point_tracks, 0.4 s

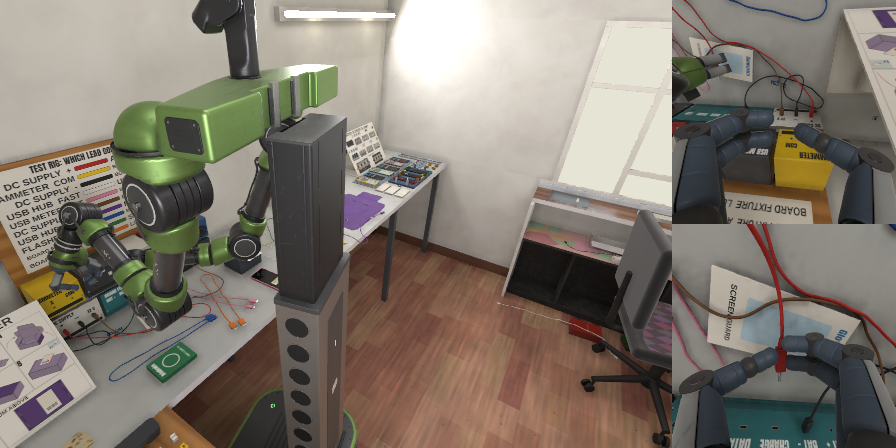R -626 290 1308, -7 87 48, -32 44 -84, 4, tips 0 -14 128, 12 7 131, -12 7 131. L -746 184 1068, -7 78 62, -62 45 -64, 19, tips 0 19 129, 12 -18 130, -12 -17 130. Base. Camera 1757, 2 -86 -50
0: (156.4, 276.4, 1.250)
1: (164.3, 301.0, 1.318)
2: (159.6, 305.1, 1.298)
3: (0.000, -0.014, 0.128)
4: (0.012, 0.007, 0.131)
5: (-0.012, 0.007, 0.131)
10: (66.7, 255.8, 0.994)
11: (75.6, 288.9, 1.056)
12: (89.7, 281.5, 1.081)
13: (0.000, 0.019, 0.129)
14: (0.012, -0.018, 0.130)
15: (-0.012, -0.017, 0.130)
base: (0.000, 0.000, 0.000)

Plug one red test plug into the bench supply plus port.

0: (155.9, 284.1, 1.261)
1: (163.8, 308.5, 1.327)
2: (159.8, 312.0, 1.310)
3: (0.000, -0.008, 0.125)
4: (0.012, 0.001, 0.128)
5: (-0.012, 0.000, 0.127)
10: (74.5, 280.8, 0.956)
11: (81.9, 317.9, 1.004)
12: (96.1, 309.4, 1.033)
13: (0.000, 0.018, 0.129)
